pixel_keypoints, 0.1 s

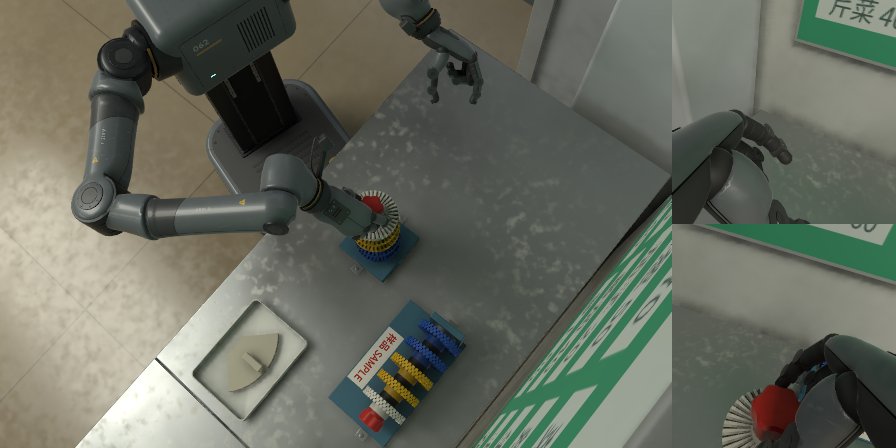R 63 -25 1343, 36 -2 93, 71 66 -25, 33, tips 17 13 124, 27 80 125, 6 44 75, -13 40 67. L 231 -252 1375, 3 87 49, -100 2 2, 37, tips 17 -10 123, 27 -83 125, 6 -44 75, -13 -40 67. Base. Camera 1534, -12 -29 -95

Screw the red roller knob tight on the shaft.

R503475505513460505535488504t500500500i500500500m500500500r500500499 L620215500604308500630307500t500500500i500500500m500500500r500499499 B500500500
